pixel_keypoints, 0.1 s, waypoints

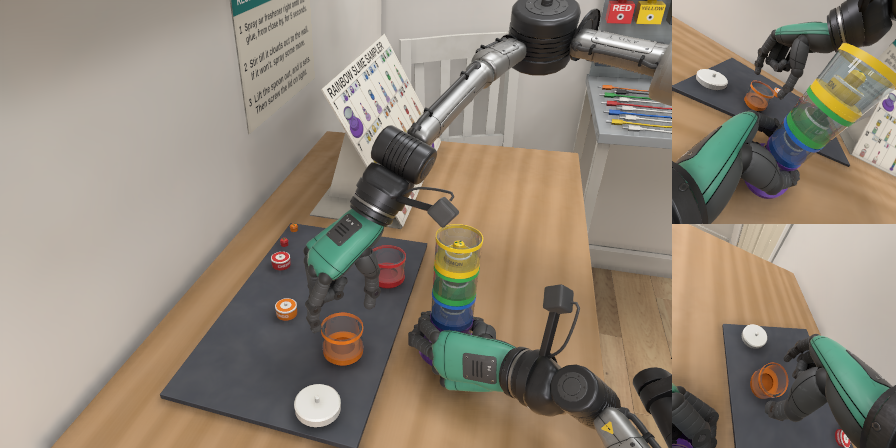R 10 117 710, 4 84 54, -86 30 -41, 45, tips 15 5 124, 15 88 125, 7 43 74, -10 40 66, -21 39 60. L 155 138 749, -1 -18 98, 100 -6 -1, 39, tips 15 -16 124, 24 -68 125, 6 -73 125, -10 -44 55, -22 -42 51. Base. Camera 558, -4 -85 -53

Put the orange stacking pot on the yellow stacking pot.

R500544517523639514484665517t500500500i500500500m500500500r500500500l500500499 L630700500625643500593647500t501465490i498516495m499517494r500500500l500500500 B501500500
